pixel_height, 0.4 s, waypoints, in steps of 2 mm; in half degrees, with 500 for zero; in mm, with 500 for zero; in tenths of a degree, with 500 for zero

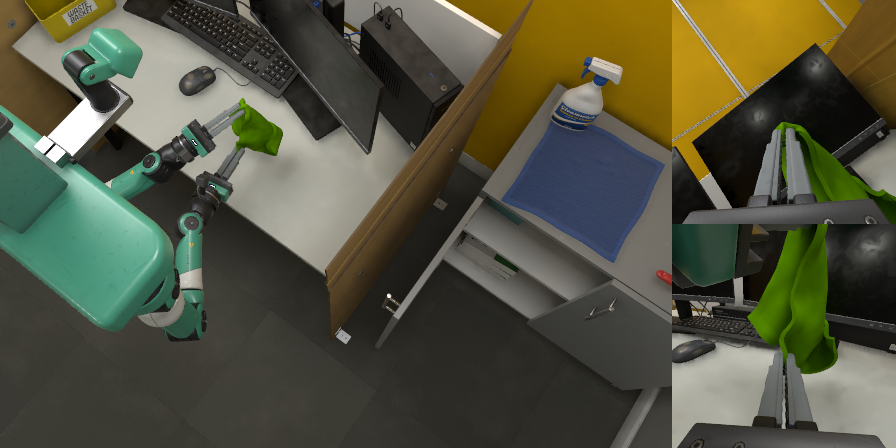R -253 1458 656, 44 14 89, 90 2 -44, 3. L -230 1296 690, 82 -29 49, 56 54 -63, 5. Base. Camera 2313, 0 95 30, 100 0 0

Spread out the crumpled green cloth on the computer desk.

R245140463529488499497 L219101513490514489502 B500500500
